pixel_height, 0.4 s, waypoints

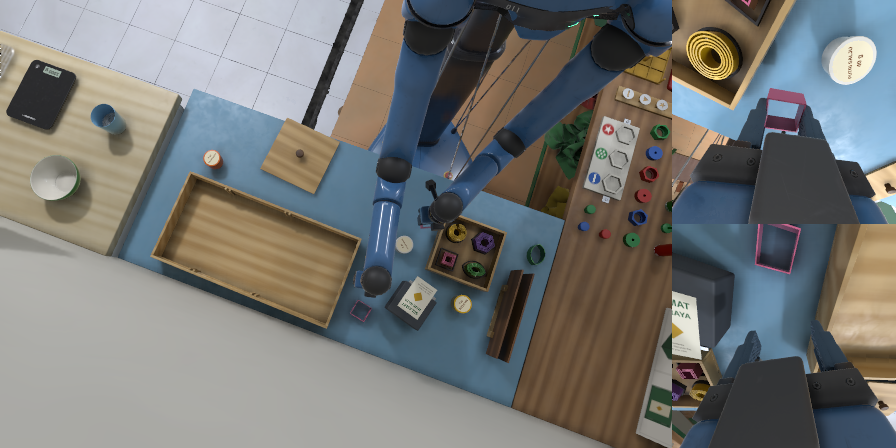R 106 1265 9, 0 100 0, -99 0 12, 70. L 303 1285 205, -1 100 -1, -100 -1 -7, 44. Base. Camera 1371, 0 99 15, 100 0 0

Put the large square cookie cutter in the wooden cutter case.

R367280105500500500500 L427219086500500500490 B511532514
